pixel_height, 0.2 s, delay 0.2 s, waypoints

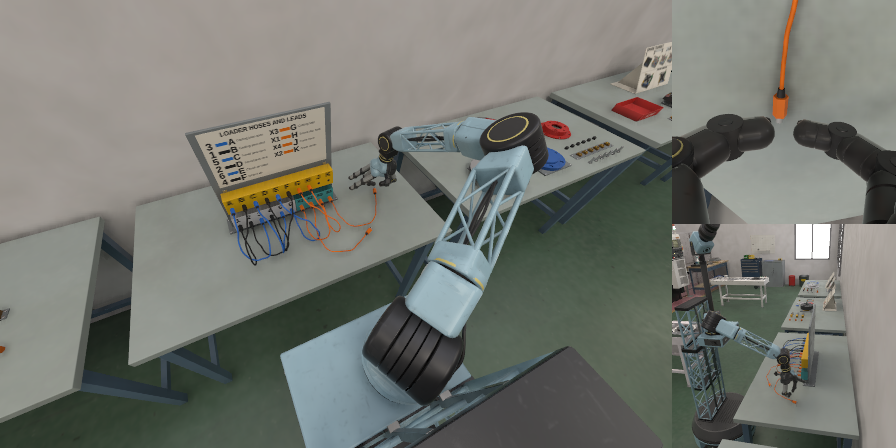R 197 841 912, -7 99 16, -100 -6 -4, 14, tips 0 -20 158, 30 125 157, 0 18 160, -30 125 157. Base. Camera 914, 0 78 62, 100 0 0

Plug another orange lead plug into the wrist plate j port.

R374193012501502500501t500501500i500501500m500499500r500499501 B500500500
